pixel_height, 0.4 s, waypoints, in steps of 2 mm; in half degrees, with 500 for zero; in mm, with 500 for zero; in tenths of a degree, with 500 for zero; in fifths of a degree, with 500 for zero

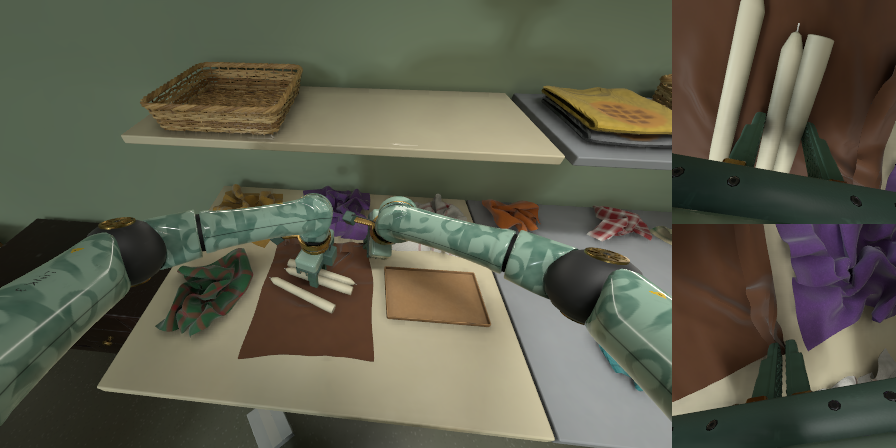R 87 553 461, -17 88 44, 7 -43 90, 6. L -45 562 368, 1 100 0, 36 0 93, 40. Base. Head 6 46. Camera 1405, 0 72 70, 100 0 0

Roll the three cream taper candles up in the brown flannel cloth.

R367243426500500500501 L318269423500491500496 B500500500
